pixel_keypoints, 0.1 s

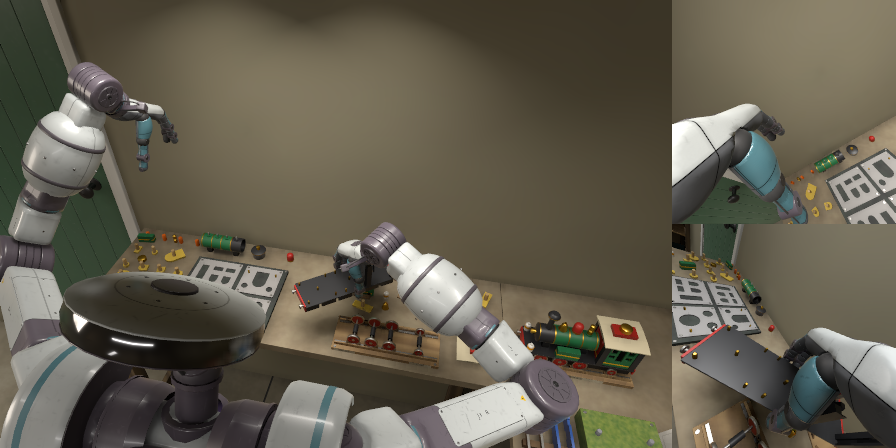R 41 156 1294, -1 77 64, -41 -59 70, 82, tips 21 7 153, 34 110 154, 9 108 154. L -472 -194 1221, 0 76 64, -21 63 -75, 119, tips 22 14 152, 33 -129 154, 9 -130 154. Base. Camera 1115, 1 -77 -64

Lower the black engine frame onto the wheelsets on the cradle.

R527544485530608488520574484t501523499i499487500m500490499 L310326500308410500334370500i500500500m500500500 B500500500
